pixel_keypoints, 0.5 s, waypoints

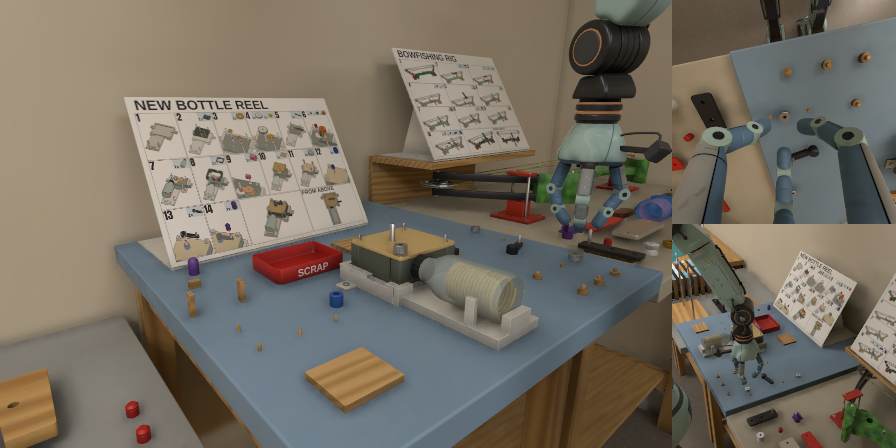R 386 -7 671, 1 96 27, -100 -1 5, 35, tips 0 -25 147, 22 13 146, -22 13 147. Base. Camera 243, -1 -97 -26

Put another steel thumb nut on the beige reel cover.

R748421521750532520722532519t500505499i496498498m505497499 B500500500
